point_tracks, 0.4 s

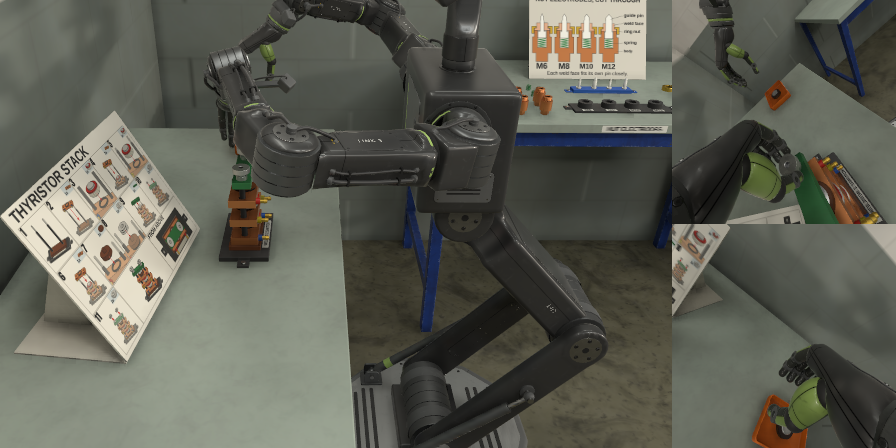R -193 -341 1598, -1 86 50, -100 1 -4, 42, tips 15 18 124, 21 75 125, 4 75 125, -13 76 121, -27 78 109. L -186 -158 1360, -7 86 51, 0 51 -86, 26, tips 24 -27 124, 21 -70 126, 3 -67 126, -12 -60 122, -28 -62 109. Base. Camera 755, 2 -86 -51
0: (251.6, 29.7, 1.538)
1: (267.1, 80.4, 1.599)
2: (241.1, 80.4, 1.597)
3: (0.015, 0.018, 0.124)
4: (0.021, 0.075, 0.125)
5: (0.004, 0.075, 0.125)
6: (-0.013, 0.076, 0.121)
7: (-0.027, 0.078, 0.109)
10: (243.7, 88.7, 1.299)
11: (242.1, 150.1, 1.340)
12: (244.8, 140.8, 1.380)
13: (0.024, -0.027, 0.124)
14: (0.021, -0.070, 0.126)
15: (0.003, -0.067, 0.126)
16: (-0.012, -0.060, 0.122)
17: (-0.028, -0.062, 0.109)
base: (0.000, 0.000, 0.000)

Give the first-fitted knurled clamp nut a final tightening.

0: (251.6, 29.7, 1.537)
1: (267.1, 80.4, 1.599)
2: (241.0, 80.4, 1.597)
10: (243.5, 88.7, 1.299)
11: (241.1, 152.4, 1.331)
12: (245.3, 138.6, 1.390)
13: (0.016, -0.015, 0.124)
14: (0.021, -0.078, 0.125)
15: (0.004, -0.077, 0.125)
16: (-0.012, -0.076, 0.122)
17: (-0.028, -0.078, 0.109)
base: (0.000, 0.000, 0.001)
